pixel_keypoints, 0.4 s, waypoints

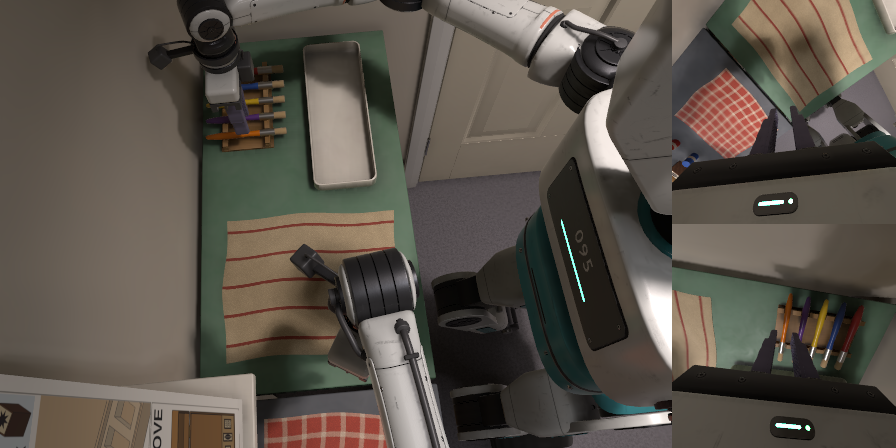R -171 -188 973, 3 39 92, -9 -92 39, 26. L 43 155 722, 3 38 92, 44 -83 33, 24. Base. Camera 1674, -3 -38 -92

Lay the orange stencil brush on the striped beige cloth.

R391282505405360504405329504 L535644500539651500525695500 B499500500
